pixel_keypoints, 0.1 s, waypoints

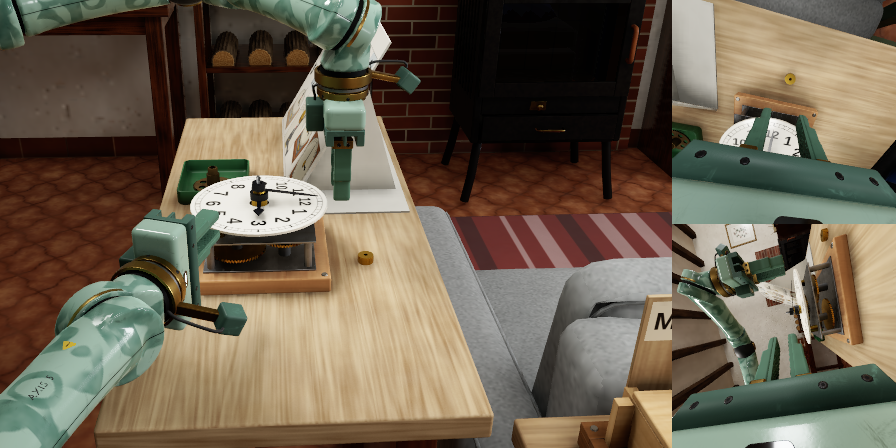R -144 4 856, 27 -44 86, -2 89 46, 14. L 6 -53 999, -2 89 46, 7 46 -88, 36. Base. Camera 1304, 1 -89 -46

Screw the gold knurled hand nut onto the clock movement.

R322588500370484500372524500 L532386533531525532527495530 B500500500
